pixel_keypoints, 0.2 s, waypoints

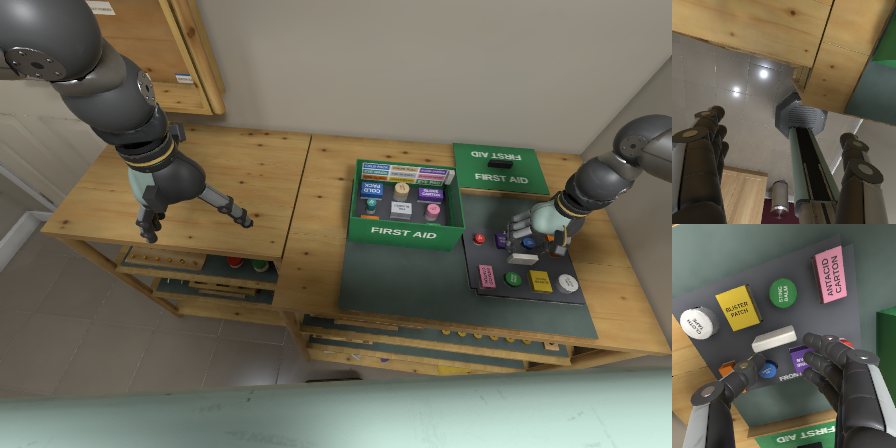R 451 48 703, -2 55 84, -94 -29 17, 44, tips 0 -31 145, 23 30 146, 0 30 147, -23 30 147. L -226 -3 492, 0 55 83, 100 -4 2, 126, tips 0 76 145, 23 -74 147, 0 -74 147, -23 -74 147. Base. Camera 1551, 0 -55 -83

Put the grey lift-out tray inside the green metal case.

R724489495705543489675519505t500500499i500500500m500500500r500499500 L329420500 B500500500
